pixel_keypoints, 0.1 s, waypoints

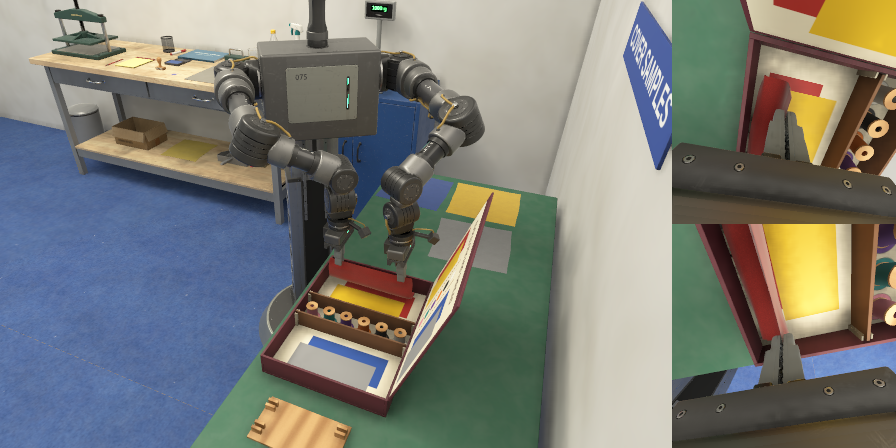R 10 105 1380, 0 83 56, -39 51 -76, 2. L 183 146 1319, 8 85 53, -40 51 -76, 2. Base. Camera 1752, 0 -83 -56

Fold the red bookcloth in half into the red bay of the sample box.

R501510498502559495500563500 L562534498562589500563585495 B500500500
